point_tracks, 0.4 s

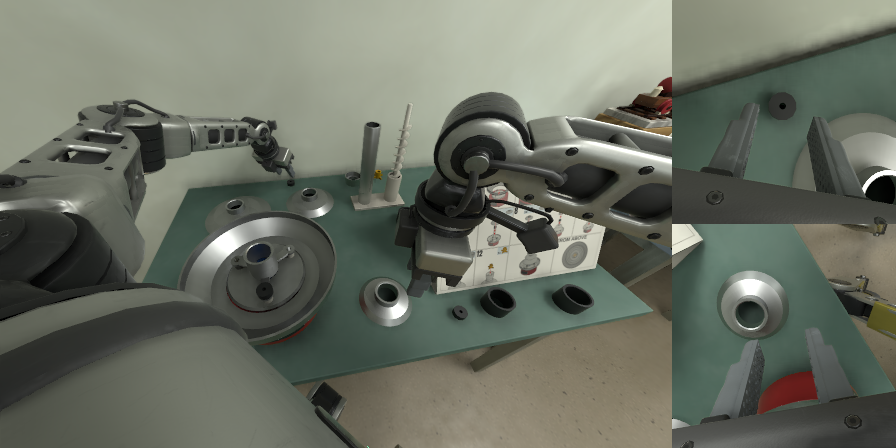R 119 78 334, 0 71 71, -23 69 -69, 34. L -175 -179 773, 17 28 94, 94 24 -24, 40. Base. Head 35 45. Camera 490, 0 -71 -71
0: (441.7, 217.0, 0.249)
1: (414.4, 260.8, 0.353)
2: (414.8, 291.7, 0.315)
10: (268.7, 150.7, 0.660)
11: (292.2, 172.7, 0.766)
12: (276.8, 169.5, 0.781)
base: (0.000, 0.000, 0.000)
head: (0.612, 0.786)

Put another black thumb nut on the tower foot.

10: (269.6, 152.0, 0.664)
11: (292.8, 173.7, 0.770)
12: (277.5, 170.5, 0.784)
